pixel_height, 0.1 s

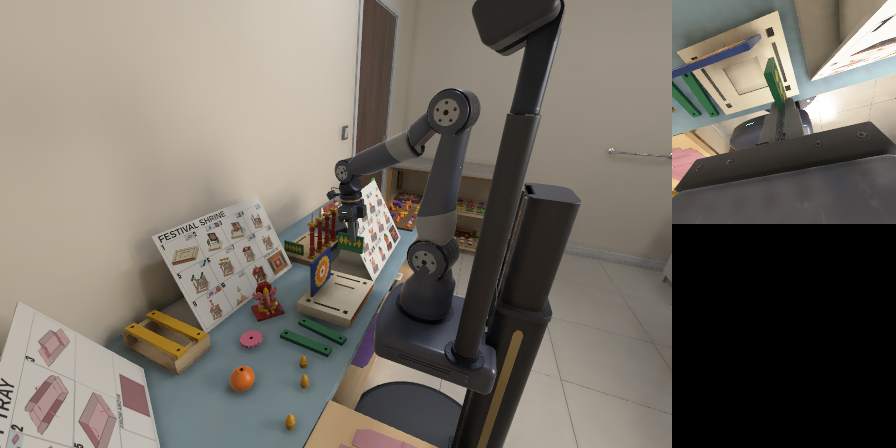R 70 438 924, 11 99 -5, 42 0 91, 7. Base. Camera 632, 1 39 92, 100 -3 0

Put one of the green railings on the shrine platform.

R352251143500499501493 B500500500
